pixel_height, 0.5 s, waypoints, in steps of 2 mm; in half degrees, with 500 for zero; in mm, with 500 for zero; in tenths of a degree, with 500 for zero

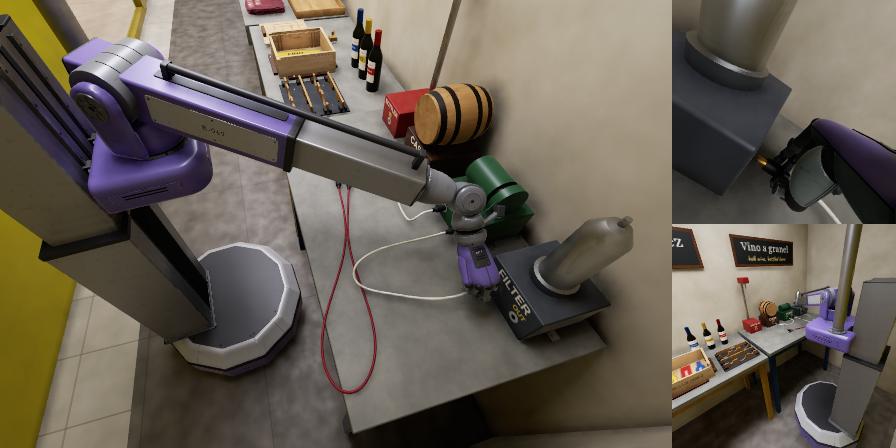R 340 660 300, 12 99 -7, 23 -10 -97, 11, tips 14 33 122, 23 60 122, 6 58 122, -8 29 64, -17 31 56. Base. Camera 1522, 1 80 59, 100 -1 0

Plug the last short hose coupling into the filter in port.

R481286431500500499489t502515495i499492498m499494497r500500500l501500501 B500500500
